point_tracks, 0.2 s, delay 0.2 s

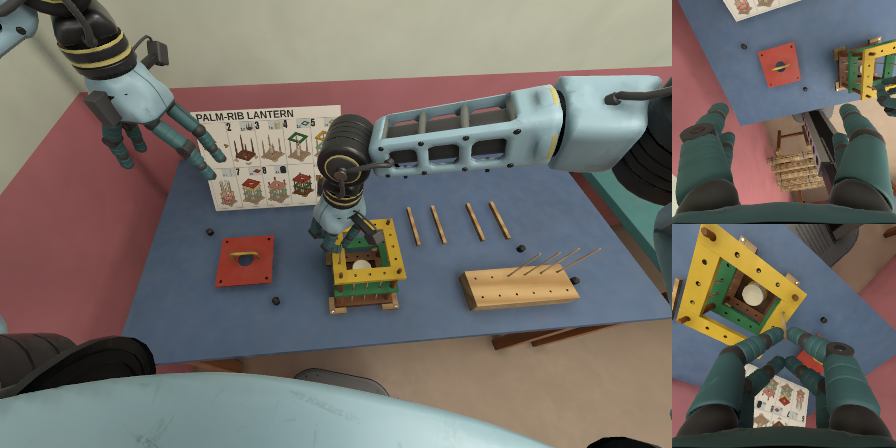R 0 28 522, -7 54 84, -77 51 -39, 1, tips 19 -7 131, 19 10 131, -19 8 131, -19 -6 131. L -248 -100 406, 0 55 84, 98 14 -9, 112, tips 19 66 131, 19 -66 131, -19 -66 131, -19 66 131. Base. Camera 720, 0 -55 -84
0: (340.2, 199.4, 0.421)
1: (338.9, 234.3, 0.526)
2: (330.5, 240.1, 0.518)
3: (0.019, -0.007, 0.131)
4: (0.019, 0.010, 0.131)
5: (-0.019, 0.008, 0.131)
6: (-0.019, -0.006, 0.131)
10: (117.4, 77.6, 0.306)
11: (212.0, 162.4, 0.400)
12: (131.3, 151.9, 0.413)
13: (0.019, 0.066, 0.131)
14: (0.019, -0.066, 0.131)
15: (-0.019, -0.066, 0.131)
16: (-0.019, 0.066, 0.131)
base: (0.000, 0.000, 0.000)

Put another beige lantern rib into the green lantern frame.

0: (339.4, 221.0, 0.473)
1: (338.2, 249.0, 0.577)
2: (331.0, 254.2, 0.570)
3: (0.019, -0.005, 0.130)
4: (0.019, 0.006, 0.130)
5: (-0.019, 0.005, 0.131)
6: (-0.019, -0.004, 0.131)
